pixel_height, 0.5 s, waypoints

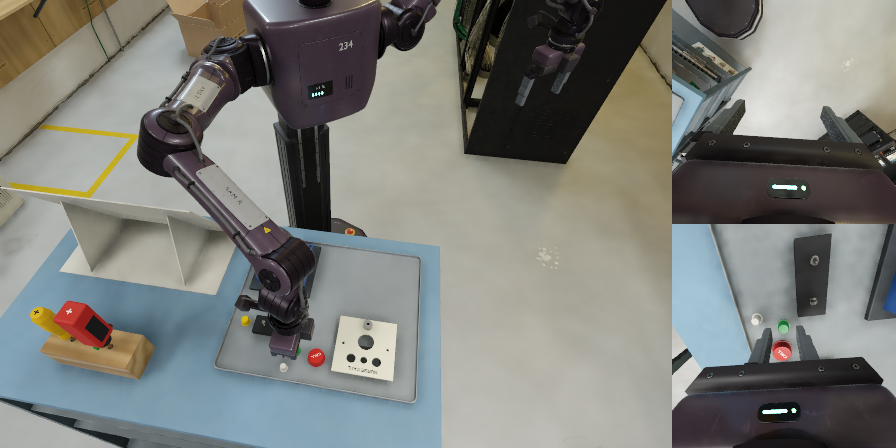R -92 780 307, 0 100 1, 19 -1 98, 34. L 505 529 849, 0 100 0, 89 0 45, 110. Base. Camera 822, 0 78 63, 100 1 0

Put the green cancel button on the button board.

R294347023500500501500 L538093292 B500500500
